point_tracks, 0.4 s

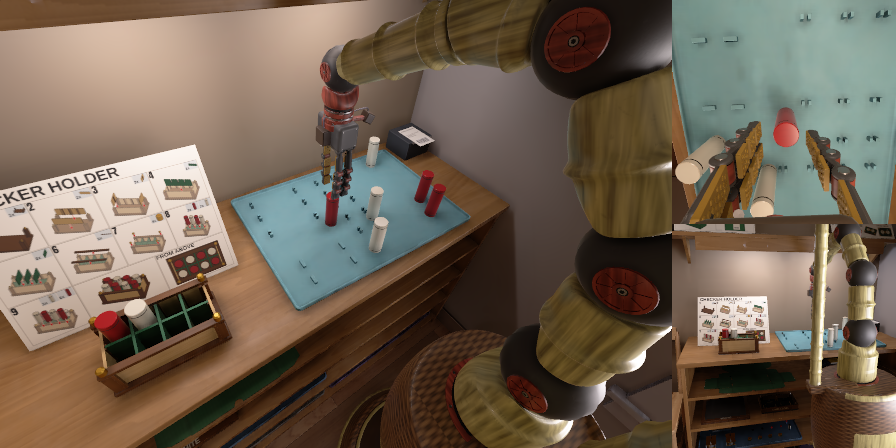R -8 -103 800, -7 70 71, -55 -62 56, 50. Base. Camera 1458, 7 -69 -72
0: (335.3, 140.7, 0.715)
1: (339.6, 190.2, 0.781)
2: (324.5, 175.0, 0.820)
base: (0.000, 0.000, 0.000)

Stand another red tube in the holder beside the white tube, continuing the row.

0: (336.5, 142.5, 0.722)
1: (340.9, 191.2, 0.789)
2: (325.9, 176.1, 0.828)
